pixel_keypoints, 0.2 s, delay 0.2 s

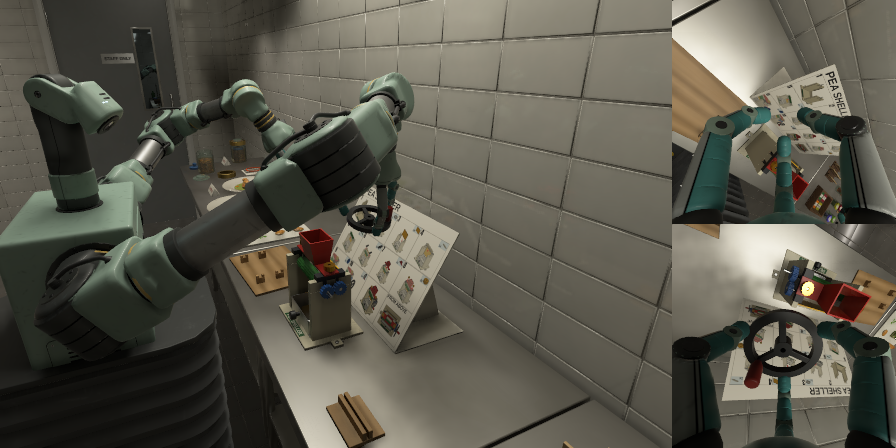R 67 -19 863, -9 83 56, -23 -56 80, 84, tips 0 -51 147, 43 24 146, -43 25 146. L -95 -156 1192, 57 71 41, 75 -65 8, 36, tips 0 26 147, 22 -13 147, -22 -13 146. Base. Camera 618, -2 -93 -37

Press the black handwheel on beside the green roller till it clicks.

R544479451524558509526502473t500528494i464479488m536481489 L439366499474406499457427498t500499500i500500500m500500500 B500500500
